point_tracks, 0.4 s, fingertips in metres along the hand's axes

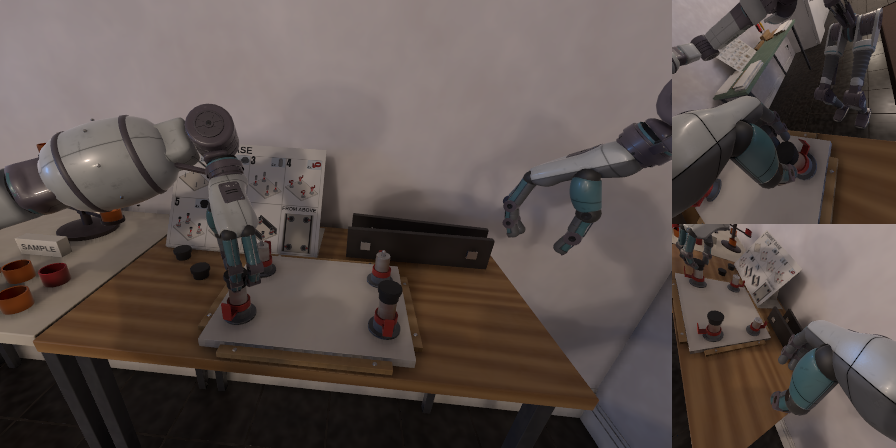R 350 18 517, -6 90 43, -58 -38 72, 52, tips 21 22 153, 34 94 155, 9 94 155. L -182 84 545, -4 90 43, -58 -37 72, 45, tips 22 -26 153, 34 -92 155, 8 -90 155. Camera 436, 5 -90 -43
0: (564.8, 164.7, 0.465)
1: (561.4, 242.1, 0.491)
2: (516.7, 225.2, 0.543)
3 thumb: (0.021, 0.022, 0.153)
4 index: (0.034, 0.094, 0.155)
5 middle: (0.009, 0.094, 0.155)
10: (228.0, 208.6, 0.494)
11: (229.4, 261.1, 0.569)
12: (241.6, 278.4, 0.522)
13 thumb: (0.022, -0.026, 0.153)
14 index: (0.034, -0.092, 0.155)
15 middle: (0.008, -0.090, 0.155)

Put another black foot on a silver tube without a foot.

0: (564.8, 164.7, 0.465)
1: (561.5, 242.1, 0.491)
2: (516.6, 225.2, 0.543)
10: (227.1, 202.0, 0.488)
11: (228.1, 255.6, 0.564)
12: (241.4, 273.5, 0.515)
13 thumb: (0.022, -0.023, 0.153)
14 index: (0.034, -0.093, 0.155)
15 middle: (0.009, -0.093, 0.155)
